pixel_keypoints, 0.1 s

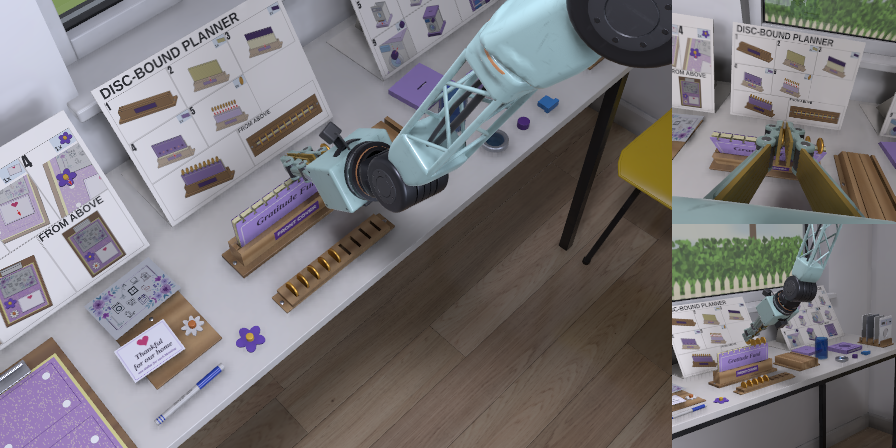R -73 -109 1355, -51 -12 85, 74 -57 36, 4. Camera 1186, -6 -59 -80

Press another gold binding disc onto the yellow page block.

R492414500454411501462404500
